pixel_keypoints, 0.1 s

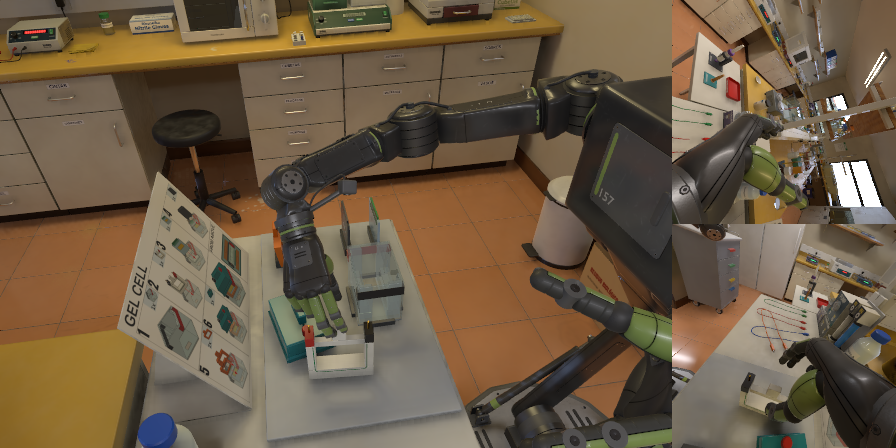R 1 145 792, 36 77 52, 1 56 -83, 63, tips 15 7 124, 24 83 126, 6 87 125, -10 41 66, -21 39 60. L 146 93 327, -97 -22 6, 22 -83 51, 96, tips 15 12 123, 21 -106 124, 4 -106 125, -13 -107 122, -28 -104 102. Base. Camera 1586, -4 -78 -62

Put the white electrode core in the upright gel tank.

R472556507500615496501654517t500511500i500488500m500488500r501499501l501500500 L873760500709586500711833499 B500500500
